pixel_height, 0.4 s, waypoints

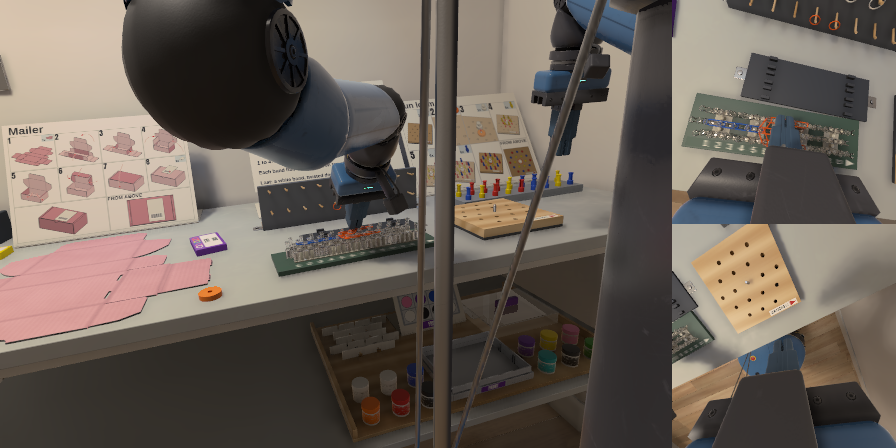R 375 87 650, 0 99 14, 100 0 -2, 2. L 17 188 653, -17 81 56, 96 0 29, 1. Base. Camera 250, -2 28 96, 100 8 0

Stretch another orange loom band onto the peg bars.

R559146163500500500504 L353218063499500500504 B500500500
